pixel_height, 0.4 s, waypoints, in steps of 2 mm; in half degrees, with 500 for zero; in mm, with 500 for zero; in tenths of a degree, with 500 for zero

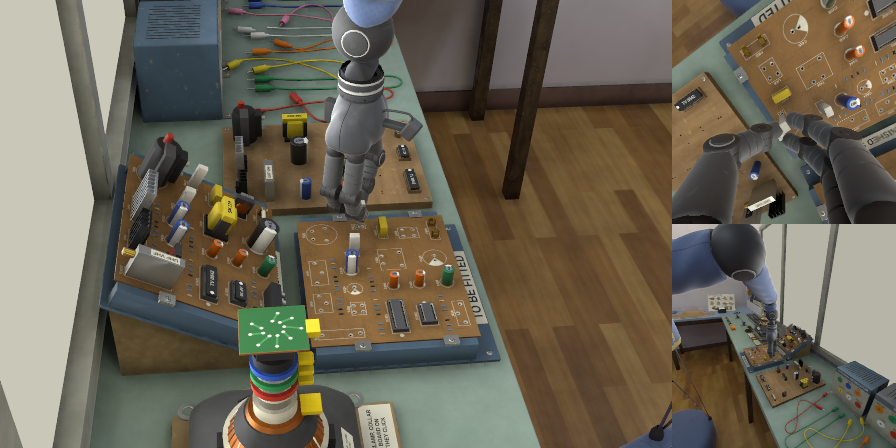R 47 750 964, 1 100 0, -47 0 -88, 1, tips 0 -13 176, 15 12 179, -15 9 177. Base. Camera 1591, 2 64 77, 100 -3 0

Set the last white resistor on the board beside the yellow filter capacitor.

R355203418500500500499t500502499i500497499m500500500 B500500500
